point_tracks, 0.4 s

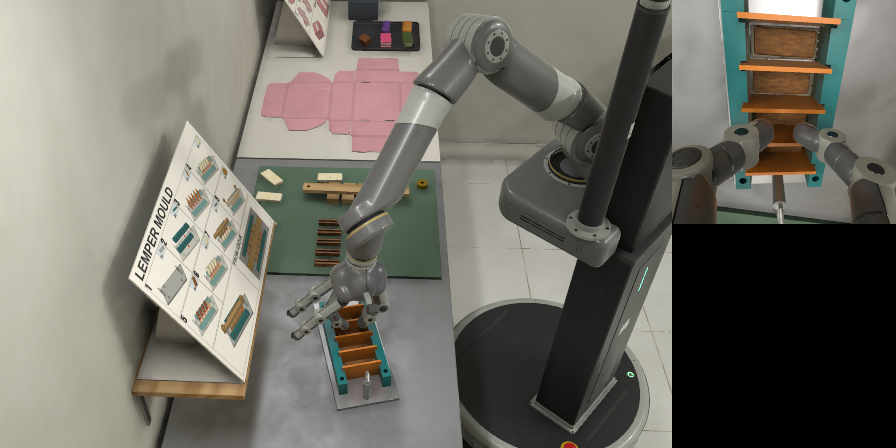R 37 204 1528, -7 74 67, -98 8 -19, 16, tips 0 -21 176, 30 124 157, 0 19 178, -30 125 157. Base. Camera 1269, -2 -74 -68
0: (357.4, 280.3, 1.448)
1: (360.8, 318.8, 1.531)
2: (343.9, 320.6, 1.524)
3: (0.000, -0.021, 0.176)
4: (0.030, 0.124, 0.157)
5: (0.000, 0.019, 0.178)
6: (-0.030, 0.125, 0.157)
base: (0.000, 0.000, 0.000)

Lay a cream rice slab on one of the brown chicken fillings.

0: (357.3, 286.3, 1.459)
1: (360.7, 324.1, 1.543)
2: (343.9, 326.0, 1.536)
4: (0.030, 0.125, 0.157)
